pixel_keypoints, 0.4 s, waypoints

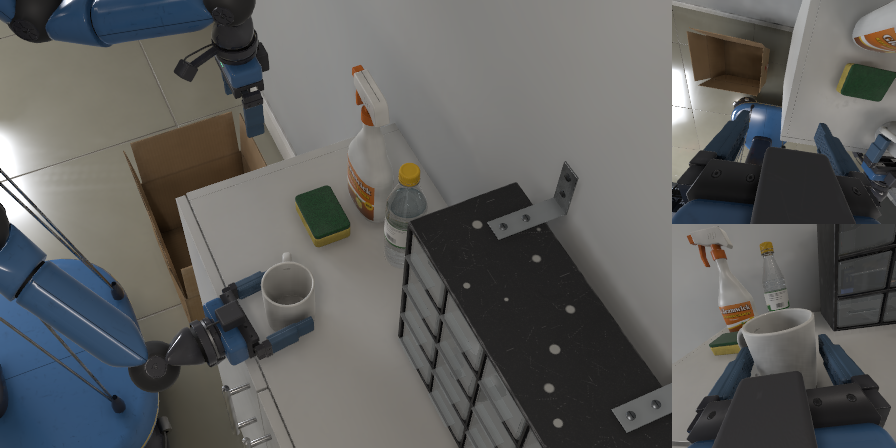R -71 116 1391, 87 -41 28, 49 70 -51, 94. L -151 -191 1492, 1 59 81, 40 74 -54, 94. Camera 1239, -1 -59 -81

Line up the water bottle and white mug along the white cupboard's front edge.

R354682485409587487444671486 L392221515
